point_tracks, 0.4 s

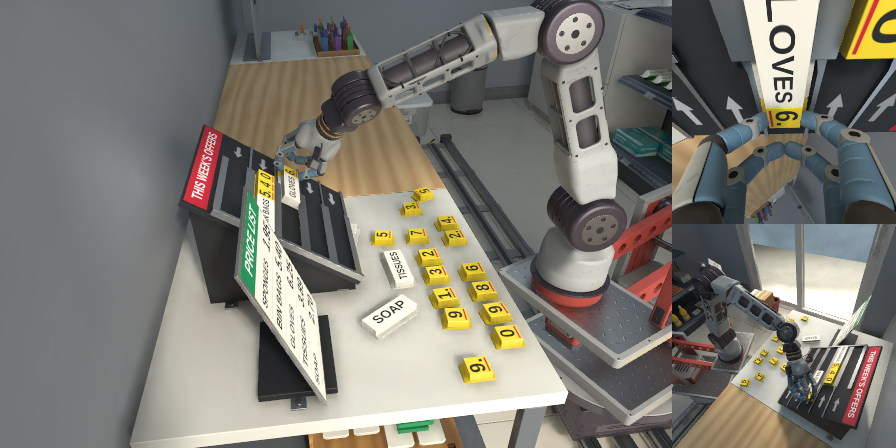R -94 -132 1105, -52 39 76, -84 -40 -37, 30, tips 18 -22 147, 18 24 147, -18 7 142, -18 -7 142. Base. Camera 629, -4 -84 -55
0: (319.7, 135.2, 1.014)
1: (302.4, 168.6, 1.115)
2: (282.6, 158.4, 1.096)
3: (0.018, -0.022, 0.147)
4: (0.018, 0.024, 0.147)
5: (-0.018, 0.007, 0.142)
6: (-0.018, -0.007, 0.142)
base: (0.000, 0.000, 0.000)

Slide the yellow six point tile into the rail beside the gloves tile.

0: (321.3, 144.7, 0.978)
1: (300.3, 176.8, 1.075)
2: (285.9, 169.5, 1.062)
3: (0.018, -0.010, 0.143)
4: (0.018, 0.004, 0.141)
5: (-0.018, 0.005, 0.142)
6: (-0.018, -0.004, 0.141)
